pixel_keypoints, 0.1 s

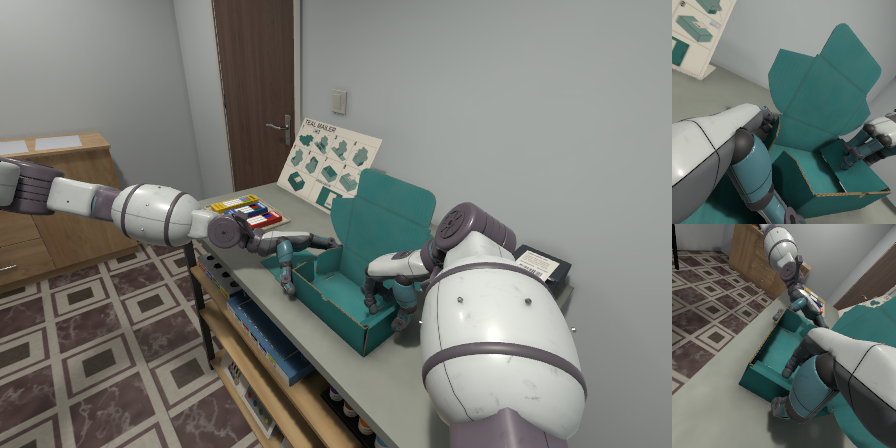R 97 179 619, -4 88 47, -68 -37 63, 22, tips 22 28 153, 22 86 154, 9 55 93. L -40 122 758, 62 72 -32, -72 35 -60, 119, tips 19 25 143, 30 -151 138, 6 -148 143. Base. Camera 509, 5 -87 -48

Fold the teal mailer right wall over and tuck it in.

R551557511555641504540627500t500500500i499500500m500499499 L455520500t503509496i500503502m500500500 B500500500
